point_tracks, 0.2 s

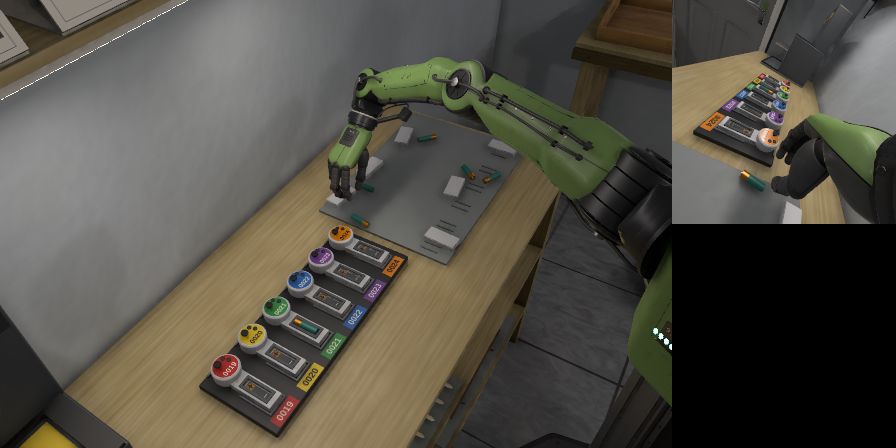R 36 -75 1256, 6 78 62, -65 50 -57, 26, tips 15 27 124, 24 67 126, 7 67 125, -10 40 66. Base. Camera 918, -5 -72 -70
0: (349.1, 141.0, 1.181)
1: (357.8, 183.8, 1.269)
2: (344.6, 193.6, 1.243)
3: (0.015, 0.027, 0.124)
4: (0.024, 0.067, 0.126)
5: (0.007, 0.067, 0.125)
6: (-0.010, 0.040, 0.066)
base: (0.000, 0.000, 0.000)

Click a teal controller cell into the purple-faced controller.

0: (350.8, 145.0, 1.184)
1: (359.4, 187.3, 1.272)
2: (346.4, 197.2, 1.246)
5: (0.007, 0.067, 0.126)
